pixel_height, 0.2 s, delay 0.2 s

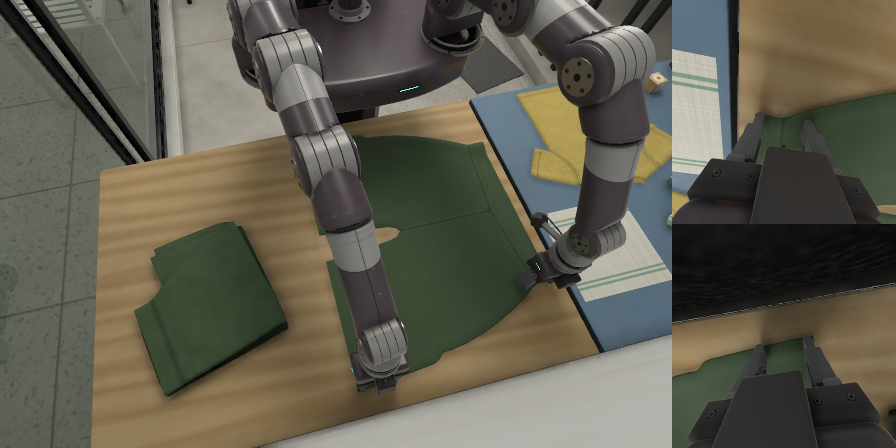R 76 818 70, 5 98 -17, -97 1 -25, 54. L 434 821 274, 0 100 -1, -97 0 -24, 54. Base. Camera 841, -1 89 45, 100 1 0

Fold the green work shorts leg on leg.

R376378018 L534279016 B500500500
